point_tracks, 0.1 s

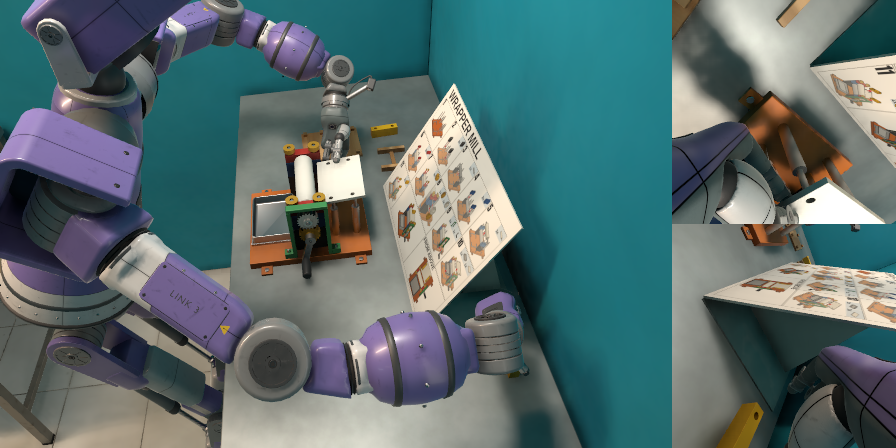R 295 194 917, 57 53 63, -12 -70 70, 68, tips 15 -10 124, 15 104 124, 6 43 74, -10 40 66. L 3 -137 1202, -9 71 -70, -1 -70 -71, 0, tips 14 -38 124, 17 -52 126, 6 -45 63, -10 -43 56. Base. Camera 878, -7 -70 -71
0: (481.1, 307.3, 0.842)
1: (519.1, 360.7, 0.886)
2: (500.9, 316.1, 0.948)
3: (0.015, -0.010, 0.124)
4: (0.015, 0.104, 0.124)
5: (0.006, 0.043, 0.074)
6: (-0.010, 0.040, 0.066)
10: (340.6, 129.3, 1.286)
11: (336.1, 157.7, 1.195)
12: (336.3, 164.8, 1.210)
13: (0.014, -0.038, 0.124)
14: (0.017, -0.052, 0.126)
15: (0.006, -0.045, 0.063)
16: (-0.010, -0.043, 0.056)
base: (0.000, 0.000, 0.000)

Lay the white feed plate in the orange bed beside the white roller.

4: (0.015, 0.104, 0.125)
6: (-0.010, 0.040, 0.065)
10: (340.7, 130.7, 1.289)
11: (336.3, 159.1, 1.198)
12: (336.4, 166.1, 1.212)
13: (0.019, -0.068, 0.110)
14: (0.023, -0.021, 0.109)
